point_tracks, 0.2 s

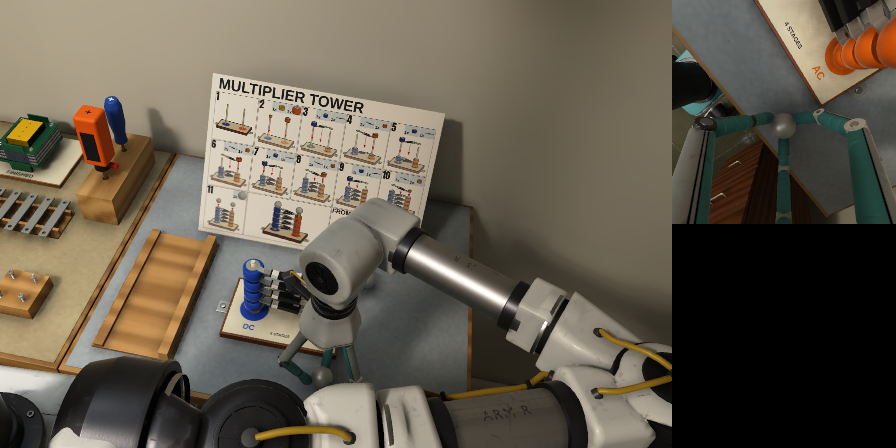R -21 238 909, -9 67 74, 96 -15 25, 29, tips 0 -22 199, 17 10 199, -18 10 199. Base. Camera 870, 9 -67 -74
0: (327.4, 334.6, 0.820)
1: (306.1, 378.3, 0.902)
2: (336.2, 371.7, 0.915)
3: (0.000, -0.022, 0.199)
4: (0.017, 0.010, 0.199)
5: (-0.018, 0.010, 0.199)
base: (0.000, 0.000, 0.000)

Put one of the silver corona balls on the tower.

0: (316.1, 302.0, 0.800)
1: (301.5, 352.1, 0.880)
2: (320.0, 341.3, 0.896)
3: (0.000, -0.015, 0.197)
4: (0.008, 0.004, 0.196)
5: (-0.009, 0.006, 0.196)
